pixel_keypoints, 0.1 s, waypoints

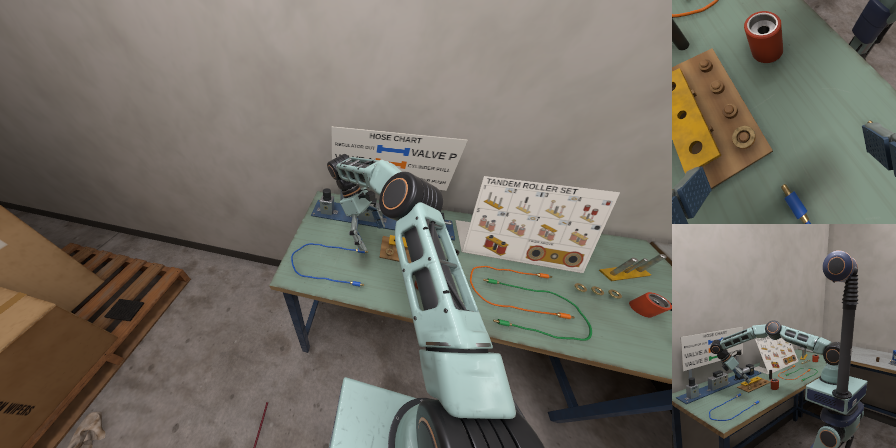R 136 53 813, 43 85 29, -55 51 -66, 138. Base. Head 14 45. Camera 717, 0 -71 -70

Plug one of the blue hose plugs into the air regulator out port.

R510477507533498516519538514 B500500500 E500500
